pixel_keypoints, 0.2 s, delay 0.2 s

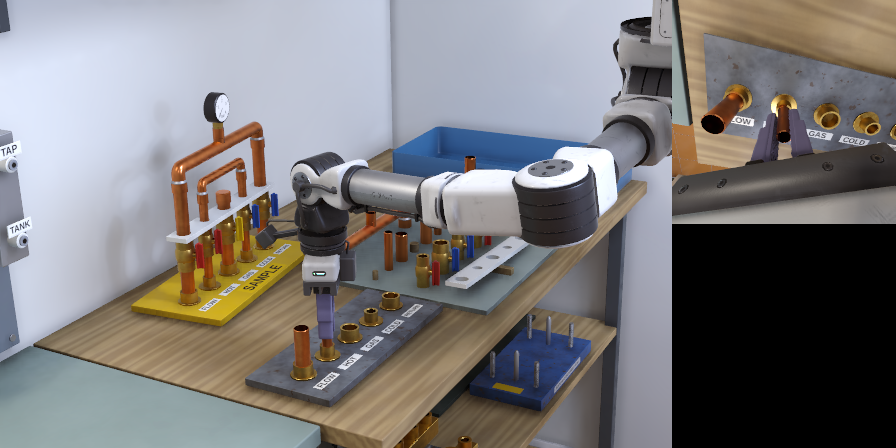R -14 148 1612, 4 94 35, 9 -35 93, 14. Base. Camera 756, -4 -94 -34

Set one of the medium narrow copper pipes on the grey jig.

R486539501488665497492644505
